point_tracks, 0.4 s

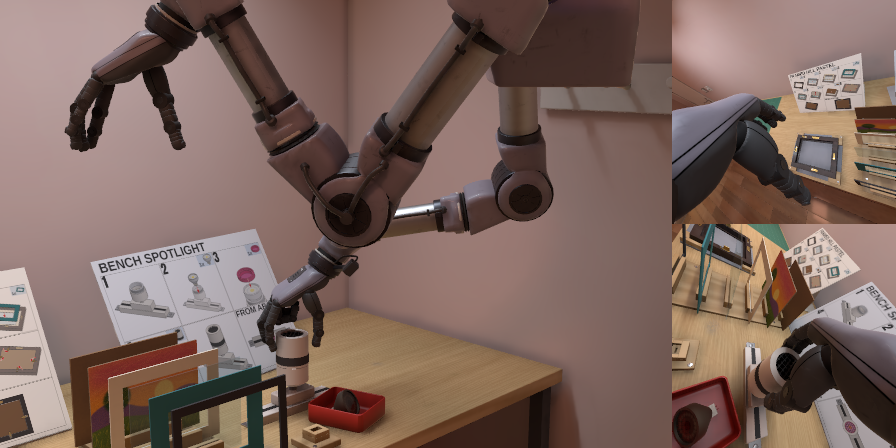R -76 212 1588, 1 98 19, -98 5 -17, 63, tips 15 8 125, 24 86 125, 5 86 125, -11 40 66, -27 37 60. L -255 -105 1099, 1 98 19, 99 2 -12, 96, tips 15 12 123, 26 -105 124, 5 -106 125, -16 -106 122, -40 -102 103. Base. Camera 632, -1 -98 -19
0: (291.4, 276.0, 1.565)
1: (315.8, 338.8, 1.595)
2: (270.1, 342.1, 1.581)
3: (0.015, 0.008, 0.125)
4: (0.024, 0.086, 0.125)
5: (0.005, 0.086, 0.125)
6: (-0.011, 0.040, 0.066)
7: (-0.027, 0.037, 0.060)
10: (126.2, 41.1, 1.077)
11: (176.0, 139.4, 1.092)
12: (86.6, 138.9, 1.106)
13: (0.015, 0.012, 0.123)
14: (0.026, -0.105, 0.124)
15: (0.005, -0.106, 0.125)
16: (-0.016, -0.106, 0.122)
17: (-0.040, -0.102, 0.103)
base: (0.000, 0.000, 0.000)

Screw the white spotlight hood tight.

0: (290.5, 274.7, 1.565)
1: (303.9, 333.2, 1.623)
2: (279.0, 345.9, 1.552)
3: (0.015, 0.007, 0.125)
10: (126.0, 41.0, 1.077)
11: (175.7, 139.3, 1.092)
12: (86.4, 138.7, 1.106)
